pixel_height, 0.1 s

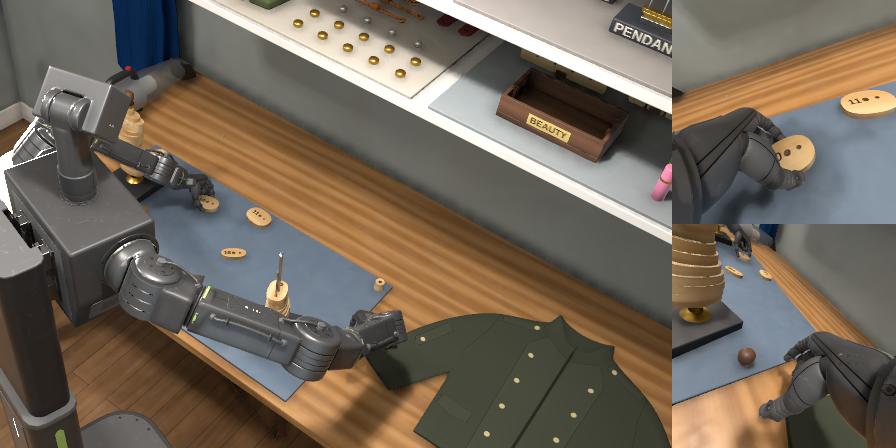R 212 1517 1174, -24 97 -1, -2 0 100, 45, tips 13 0 105, 13 78 106, 6 36 62, -8 34 55, -18 33 50. L -186 1570 1658, 37 91 -16, -40 0 -92, 30, tips 13 -10 104, 12 -67 105, 5 -38 53, -8 -34 48, -18 -35 43. Base. Camera 1596, 8 70 71, 99 -11 0

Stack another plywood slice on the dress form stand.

R353329110500500500499t500500500i500500500m500501499r500500499l500500500 L209197061500506500485t501484498i502516497m500500500r500499499l500499500 B500500500
